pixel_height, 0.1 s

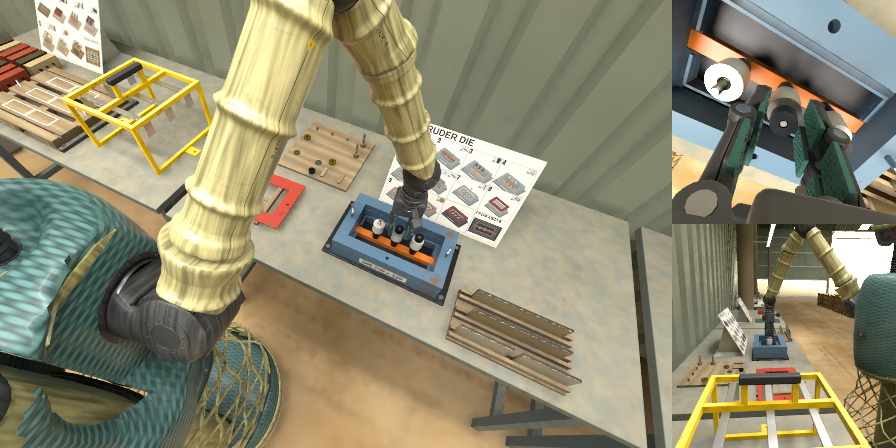R 226 742 509, 0 100 0, 97 0 -24, 35. Base. Camera 863, 4 82 57, 100 -5 0

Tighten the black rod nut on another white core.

R399227120500447500500 B500500500
